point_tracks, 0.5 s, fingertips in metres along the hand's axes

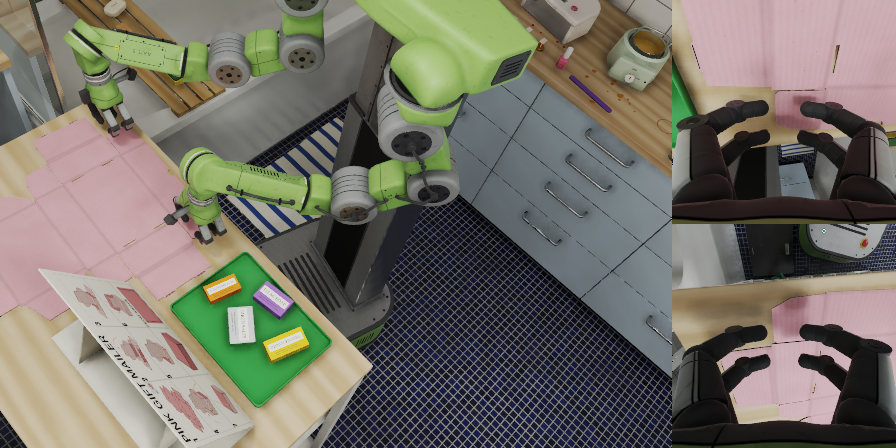R -554 -245 1566, -5 60 79, 68 61 -42, 31, tips 18 -24 131, 18 24 130, -18 24 130, -18 -24 130. L -319 1 1457, -24 42 88, -63 -75 19, 31, tips 18 23 131, 18 -23 130, -18 -23 130, -18 23 130. Base. Camera 2157, 15 -52 -84
0: (100.8, 87.2, 1.471)
1: (107.1, 119.1, 1.577)
2: (118.0, 130.3, 1.555)
3 thumb: (0.018, -0.024, 0.131)
4 index: (0.018, 0.024, 0.130)
5 middle: (-0.018, 0.024, 0.130)
6 ring: (-0.018, -0.024, 0.130)
10: (199.9, 200.3, 1.352)
11: (190.8, 215.3, 1.462)
12: (203.7, 231.8, 1.453)
13 thumb: (0.018, 0.023, 0.131)
14 index: (0.018, -0.023, 0.130)
15 middle: (-0.018, -0.023, 0.130)
16 ring: (-0.018, 0.023, 0.130)
base: (0.000, 0.000, 0.000)

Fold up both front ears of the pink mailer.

0: (105.3, 100.0, 1.510)
1: (110.8, 130.2, 1.616)
2: (121.6, 141.4, 1.594)
3 thumb: (0.018, -0.023, 0.131)
10: (201.2, 208.7, 1.393)
11: (192.0, 222.7, 1.503)
12: (204.8, 238.8, 1.493)
14 index: (0.018, -0.023, 0.131)
15 middle: (-0.018, -0.023, 0.131)
16 ring: (-0.018, 0.024, 0.131)
